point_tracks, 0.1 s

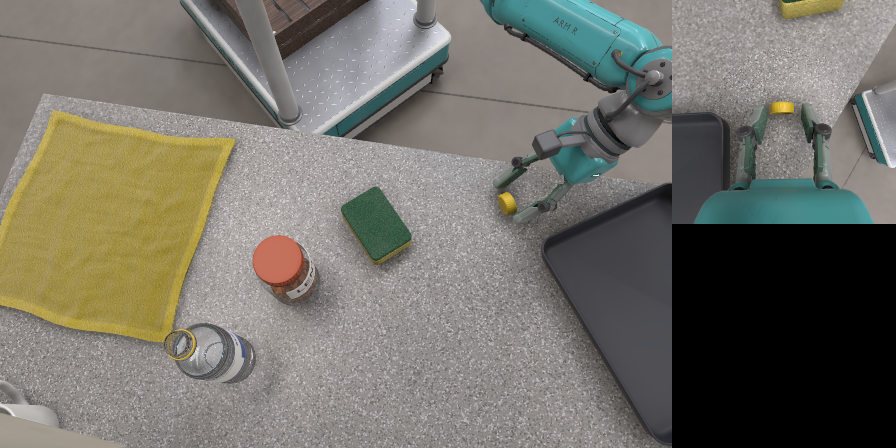R 251 -38 759, -51 49 71, -38 -86 33, 45. Camera 1664, -11 -31 -94
0: (586.4, 145.0, 0.675)
1: (526.1, 216.0, 0.749)
2: (503.3, 176.5, 0.770)

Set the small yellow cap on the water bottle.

0: (586.5, 144.9, 0.675)
1: (526.2, 215.9, 0.749)
2: (503.4, 176.4, 0.770)
